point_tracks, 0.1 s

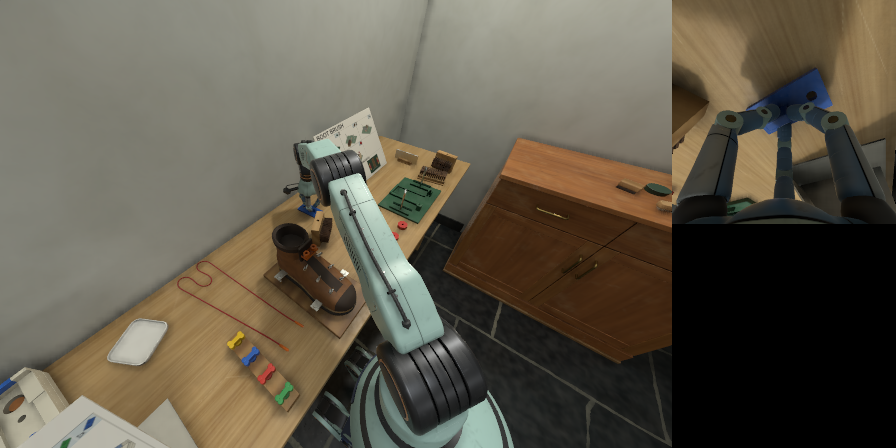R -107 -74 957, -1 69 73, 7 -72 69, 11, tips 0 -14 146, 11 6 145, -12 8 146. Base. Camera 667, 0 -70 -72
0: (307.8, 182.8, 0.870)
1: (309.5, 208.3, 0.947)
2: (310.6, 203.3, 0.968)
3: (0.000, -0.014, 0.146)
4: (0.011, 0.006, 0.145)
5: (-0.012, 0.008, 0.146)
base: (0.000, 0.000, 0.000)

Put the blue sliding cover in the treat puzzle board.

0: (307.0, 180.7, 0.863)
1: (309.0, 205.7, 0.943)
2: (309.7, 202.6, 0.956)
3: (0.000, -0.005, 0.142)
4: (0.001, 0.001, 0.140)
5: (-0.001, 0.000, 0.140)
